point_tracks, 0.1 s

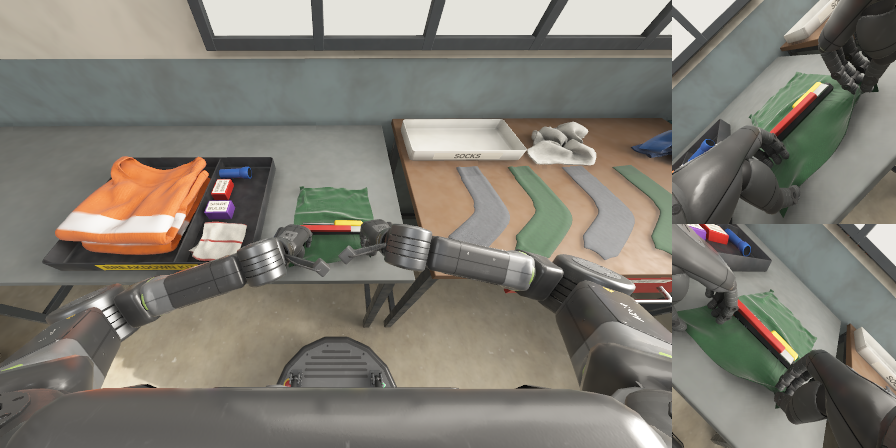R 85 70 600, 0 58 82, -21 -80 56, 0, tips 17 44 122, 21 57 126, 4 52 124, -12 48 122, -28 50 109. L -89 79 611, 2 51 86, -21 85 -49, 39, tips 15 -20 125, 21 -74 125, 4 -74 125, -13 -75 122, -28 -77 110. Base. Head 0 52. Camera 562, 0 -58 -82
0: (373.4, 223.5, 0.502)
1: (368.0, 252.6, 0.594)
2: (365.8, 246.1, 0.606)
3: (0.017, 0.044, 0.122)
4: (0.021, 0.057, 0.126)
5: (0.004, 0.052, 0.124)
6: (-0.012, 0.048, 0.122)
7: (-0.028, 0.050, 0.109)
10: (294.5, 230.9, 0.507)
11: (299.2, 262.0, 0.596)
12: (305.2, 242.1, 0.625)
13: (0.015, -0.020, 0.125)
14: (0.021, -0.074, 0.125)
15: (0.004, -0.074, 0.125)
16: (-0.013, -0.075, 0.122)
17: (-0.028, -0.077, 0.110)
base: (0.000, 0.000, 0.000)
head: (0.002, 0.908)

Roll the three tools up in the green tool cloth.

3: (0.022, 0.081, 0.098)
4: (0.019, 0.030, 0.112)
5: (0.005, 0.042, 0.119)
7: (-0.028, 0.051, 0.109)
10: (294.9, 230.2, 0.512)
11: (299.5, 260.7, 0.601)
12: (305.3, 241.6, 0.629)
13: (0.015, -0.022, 0.124)
15: (0.004, -0.075, 0.125)
16: (-0.012, -0.075, 0.122)
17: (-0.027, -0.077, 0.110)
